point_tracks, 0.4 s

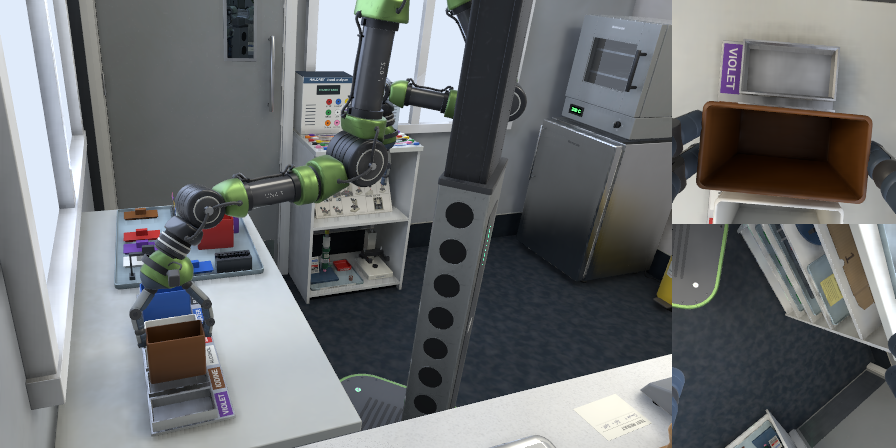R 78 -161 1602, -46 81 36, -89 -44 -13, 126, tips 0 -75 146, 12 74 147, -12 74 147. L -291 197 983, 9 99 12, -93 13 -34, 94, tips 0 56 145, 12 -55 147, -12 -55 147. Base. Camera 746, 7 -90 -43
0: (381.3, 132.7, 1.559)
1: (383.3, 179.5, 1.612)
2: (339.5, 157.0, 1.593)
3: (0.000, -0.075, 0.146)
4: (0.012, 0.074, 0.147)
5: (-0.012, 0.074, 0.147)
10: (165.7, 267.0, 0.969)
11: (140.9, 338.3, 0.964)
12: (206.0, 326.1, 1.002)
13: (0.000, 0.056, 0.145)
14: (0.012, -0.055, 0.147)
15: (-0.012, -0.055, 0.147)
base: (0.000, 0.000, 0.000)

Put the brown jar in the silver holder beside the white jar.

0: (381.3, 132.7, 1.559)
1: (383.2, 179.5, 1.612)
2: (339.5, 157.0, 1.593)
10: (167.0, 277.2, 0.976)
11: (146.7, 347.0, 0.974)
12: (202.8, 336.1, 1.009)
13: (0.000, 0.033, 0.145)
14: (0.012, -0.035, 0.147)
15: (-0.012, -0.035, 0.147)
